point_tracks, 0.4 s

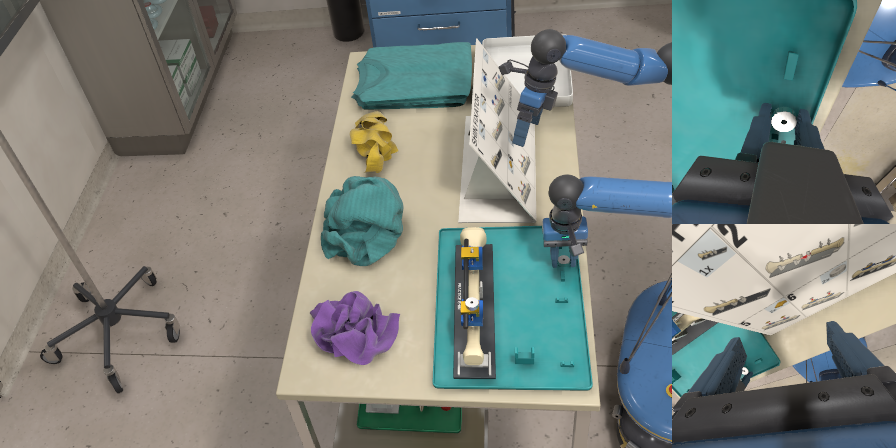R 455 -226 1912, -5 73 68, 49 -58 66, 94. L 533 84 1877, 17 68 71, 98 -4 -20, 31. Base. Camera 1504, -17 -68 -71
0: (536.9, 85.6, 1.830)
1: (517.6, 140.4, 1.874)
2: (533.4, 116.6, 1.949)
10: (564.1, 223.8, 1.792)
11: (573.8, 258.4, 1.872)
12: (551.5, 259.1, 1.882)
base: (0.000, 0.000, 0.000)

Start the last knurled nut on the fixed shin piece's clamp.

10: (564.1, 222.4, 1.789)
11: (567.0, 257.3, 1.872)
12: (558.1, 257.6, 1.876)
